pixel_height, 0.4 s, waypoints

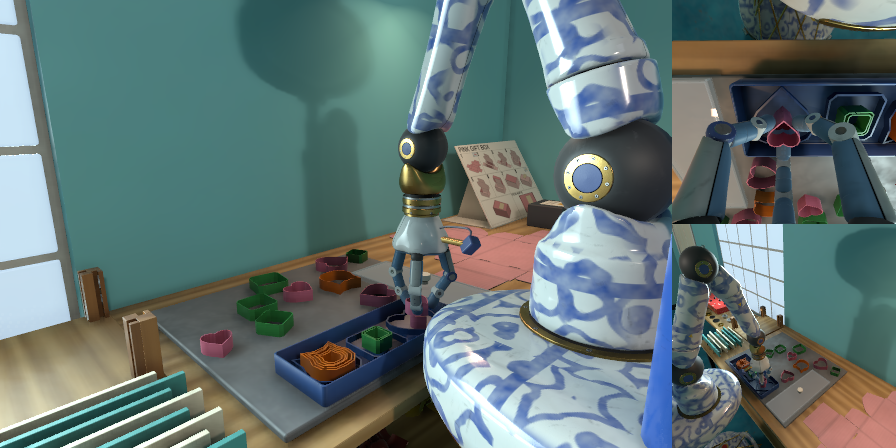R 130 292 668, 0 100 0, -98 0 -20, 25, tips 0 -20 145, 16 10 146, -20 11 146. Base. Camera 354, -1 23 97, 100 3 0

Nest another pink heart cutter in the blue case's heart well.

R419300062500499500485t500505497i492497497m509496496 B500500500
